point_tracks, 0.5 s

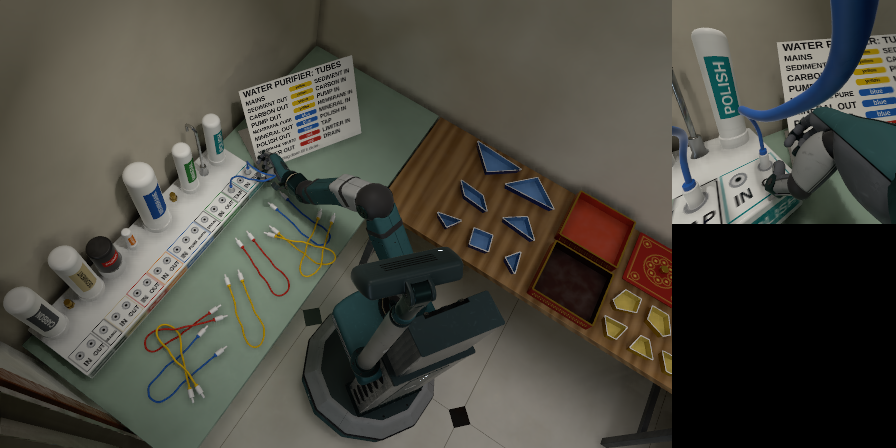R -271 -188 1759, -84 13 53, 0 -97 24, 15, tips 17 26 106, 17 68 108, 7 43 74. Base. Camera 1580, 11 -45 -89
0: (283.1, 161.2, 1.696)
1: (255.2, 172.8, 1.755)
2: (255.5, 163.1, 1.763)
3: (0.017, 0.026, 0.106)
4: (0.017, 0.068, 0.108)
5: (0.007, 0.043, 0.074)
base: (0.000, 0.000, 0.000)

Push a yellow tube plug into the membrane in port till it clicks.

0: (283.6, 162.1, 1.685)
1: (258.4, 172.7, 1.758)
2: (257.7, 162.5, 1.759)
5: (0.007, 0.044, 0.073)
